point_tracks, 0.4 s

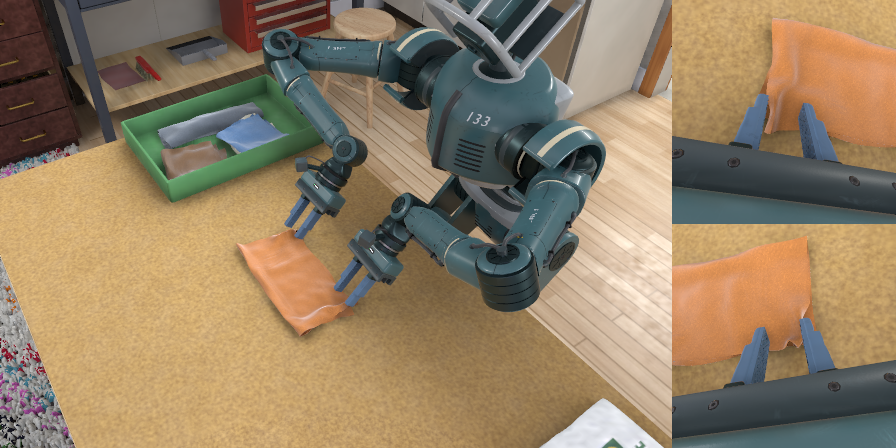R -89 8 1391, -57 79 23, -56 -58 59, 34. L 21 138 1258, -59 77 25, -51 -59 63, 34. Base. Camera 999, 1 -73 -69
0: (325.7, 183.2, 1.364)
1: (301.2, 233.8, 1.375)
2: (288.5, 219.7, 1.407)
10: (381.7, 246.3, 1.227)
11: (338.5, 283.2, 1.274)
12: (352.4, 300.9, 1.241)
base: (0.000, 0.000, 0.000)

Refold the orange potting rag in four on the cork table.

0: (331.3, 176.6, 1.362)
1: (306.7, 227.4, 1.373)
2: (293.8, 213.3, 1.405)
10: (388.3, 239.0, 1.224)
11: (344.8, 276.3, 1.271)
12: (358.9, 293.9, 1.237)
